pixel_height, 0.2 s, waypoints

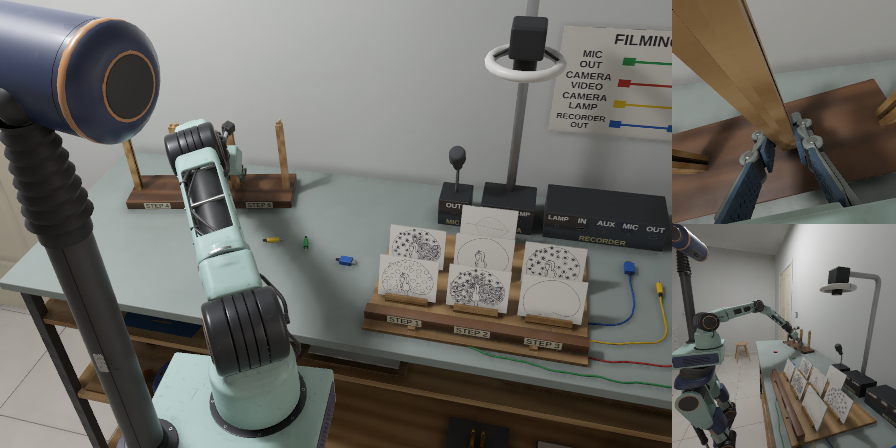R -319 960 1484, 6 72 69, 100 0 -8, 23. Base. Camera 1021, -3 61 79, 100 5 0

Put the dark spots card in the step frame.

R233178061498507500478 B500500500
